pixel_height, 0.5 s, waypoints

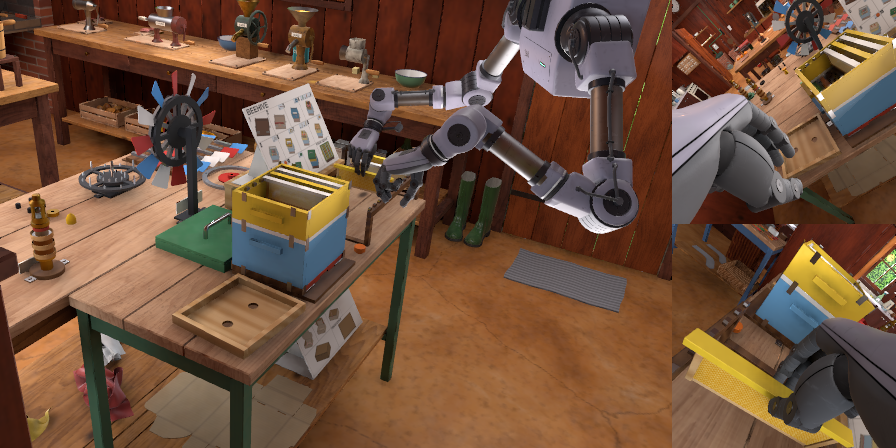R 154 788 1934, -5 99 -9, -46 -11 -88, 12, tips 14 33 124, 22 60 126, 5 61 125, -11 40 60, -27 38 55. L 172 554 1221, -9 100 5, 89 10 -45, 23, tips 15 -28 125, 22 -66 125, 5 -65 125, -11 -40 66, -27 -38 60. Base. Camera 962, 4 46 89, 100 -8 0

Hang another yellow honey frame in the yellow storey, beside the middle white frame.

R361141285500500500488t504530486i499483493m500487494r500501496l500501497 L395197408t500500500i500500500m500500500r500500500l500500500
